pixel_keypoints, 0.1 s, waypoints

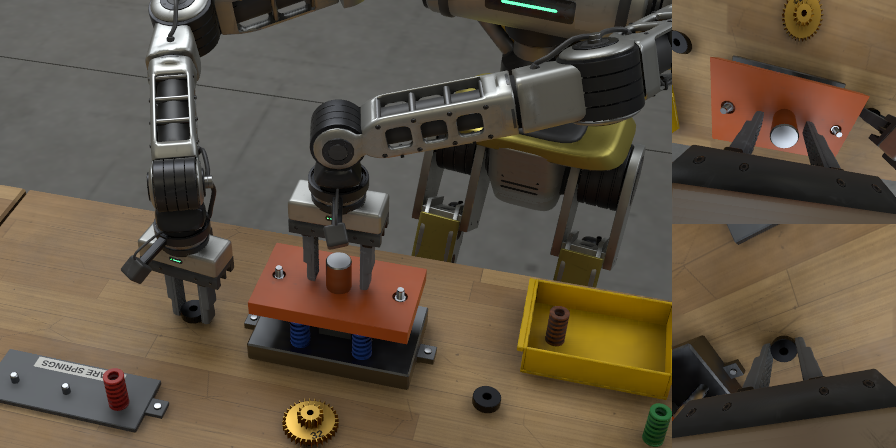R -189 112 1357, 1 77 64, -92 -24 30, 32. L 4 61 1260, 1 76 64, -97 -16 20, 56. Base. Camera 972, -1 -77 -64

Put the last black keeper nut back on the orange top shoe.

R348507491365613495351607488 L502439489473547490532562490
